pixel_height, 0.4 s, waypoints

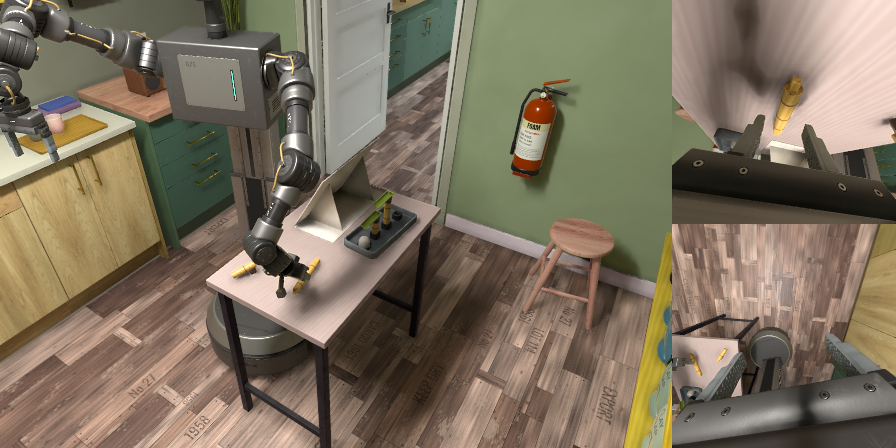R -822 618 1159, 0 100 0, -96 0 28, 110. L -133 1076 1167, 25 79 56, -91 0 41, 52. Base. Camera 1134, -1 60 80, 100 1 0

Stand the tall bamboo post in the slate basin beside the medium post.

R036153517 L299276046498501501494 B500500500
